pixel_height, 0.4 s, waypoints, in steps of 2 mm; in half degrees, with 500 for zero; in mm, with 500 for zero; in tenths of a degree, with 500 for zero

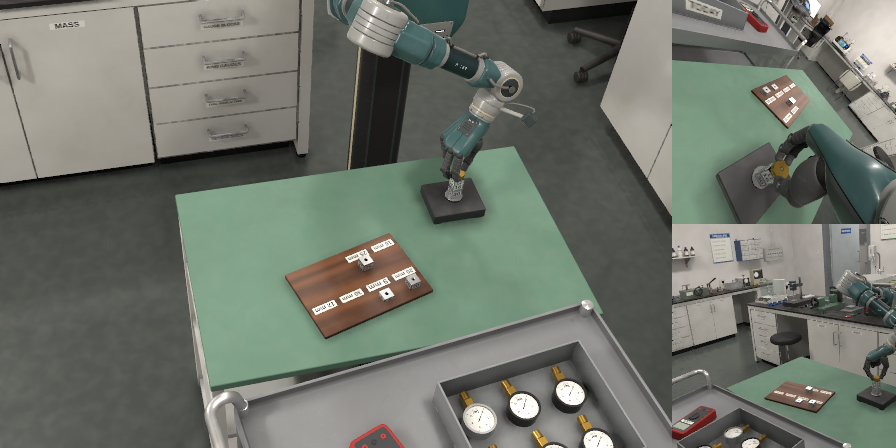R 352 1438 1425, 1 100 0, -74 1 -67, 18, tips 12 31 123, 25 63 124, 7 65 124, -10 43 56, -22 42 51. Base. Camera 2351, 4 75 66, 100 -5 0

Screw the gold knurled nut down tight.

R458171455501588502484t510528488i497488496m499484493r500500499l500500500 B500500500
